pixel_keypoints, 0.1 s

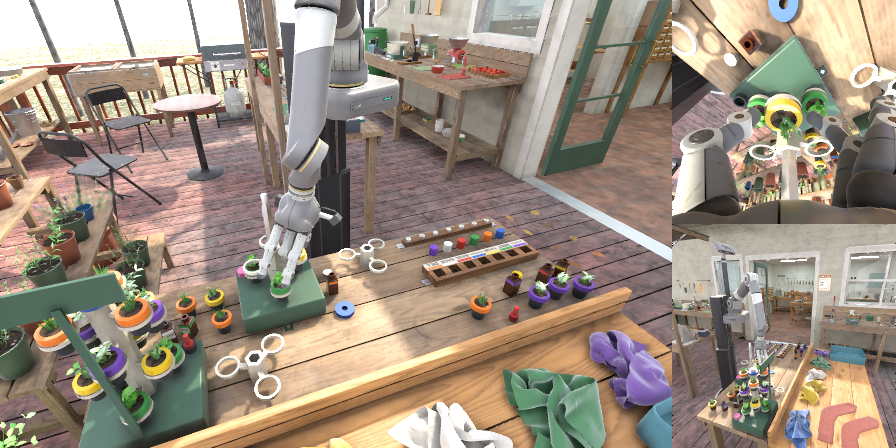R -103 70 900, -14 79 60, -37 52 -77, 63, tips 0 -44 176, 30 115 165, 0 42 178, -30 117 163. Base. Camera 1520, -2 -83 -55

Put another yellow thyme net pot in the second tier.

R462475490466517494451548487t500499500i500509492m500501500r500507494 B500500500
